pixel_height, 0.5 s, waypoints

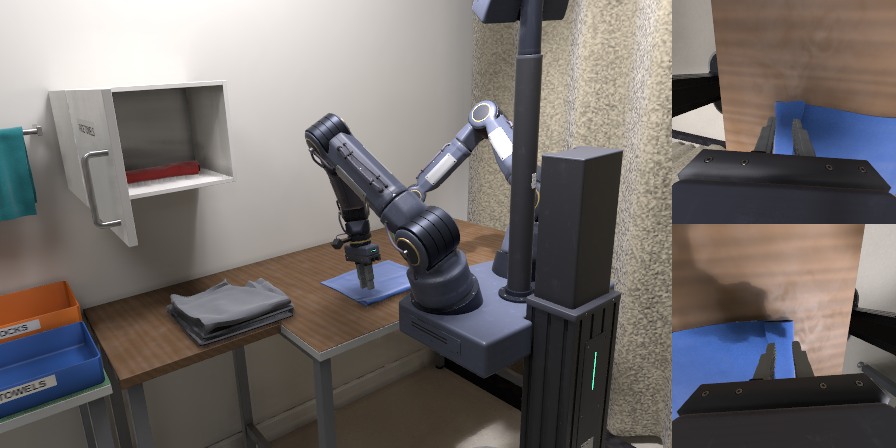R 253 605 1546, 11 98 -15, 58 -19 -79, 23. L 58 604 1403, 11 98 -15, -58 18 79, 23. Base. Camera 665, -2 28 96, 100 6 0

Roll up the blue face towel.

R429265059517500512500 L372285061518500512500 B500501500
